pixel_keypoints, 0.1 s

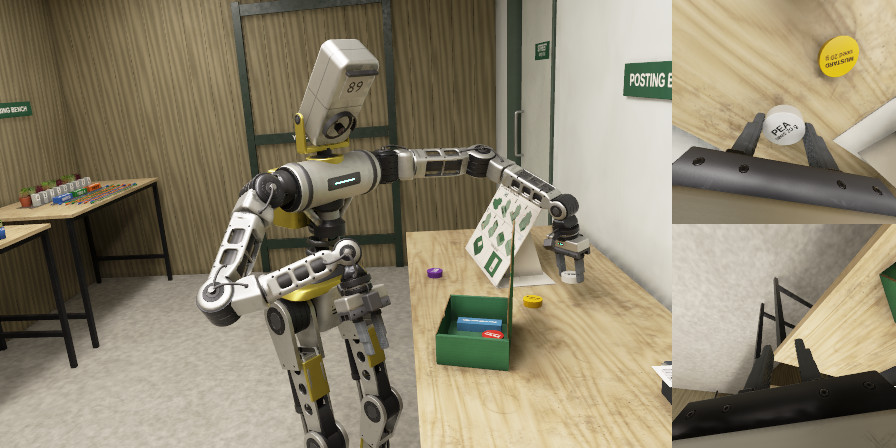R 86 260 1150, 30 95 -5, 79 -22 58, 30. L 672 145 1543, 24 92 31, -40 -20 89, 53. Base. Camera 1476, -8 -96 -25

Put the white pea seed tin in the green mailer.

R522600500 L728510497724563495742572500 B500500500
